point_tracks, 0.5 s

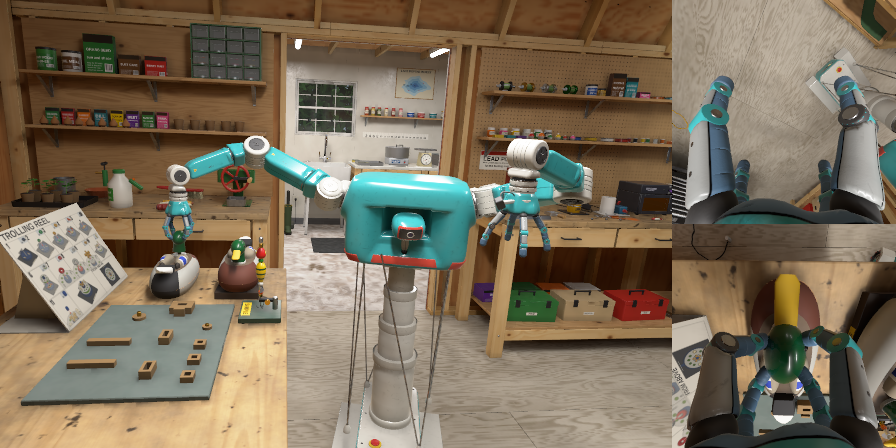R -554 41 1543, -6 98 20, 79 17 -59, 45, tips 0 -29 121, 31 0 122, 0 29 122, -29 0 122. L 429 48 1050, -4 97 22, -99 -7 13, 126, tips 0 73 123, 73 0 123, 0 -73 123, -73 0 123. Base. Camera 569, 4 -97 -23
0: (177.3, 201.0, 1.518)
1: (172.6, 232.9, 1.562)
2: (183.2, 236.4, 1.524)
3: (0.000, -0.029, 0.121)
4: (0.031, 0.000, 0.122)
5: (0.000, 0.029, 0.122)
6: (-0.029, 0.000, 0.122)
10: (520.9, 193.6, 1.024)
11: (482.5, 240.6, 1.060)
12: (546.0, 245.5, 1.041)
13: (0.000, 0.073, 0.123)
14: (0.073, 0.000, 0.123)
15: (0.000, -0.073, 0.123)
16: (-0.073, 0.000, 0.123)
base: (0.000, 0.000, 0.000)

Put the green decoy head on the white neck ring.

0: (177.2, 209.1, 1.524)
1: (174.0, 241.1, 1.563)
2: (182.1, 243.8, 1.534)
3: (0.000, 0.001, 0.104)
4: (-0.014, 0.000, 0.091)
5: (0.002, -0.014, 0.092)
6: (0.013, 0.000, 0.091)
10: (520.1, 193.5, 1.023)
11: (481.8, 240.6, 1.060)
12: (545.3, 245.4, 1.040)
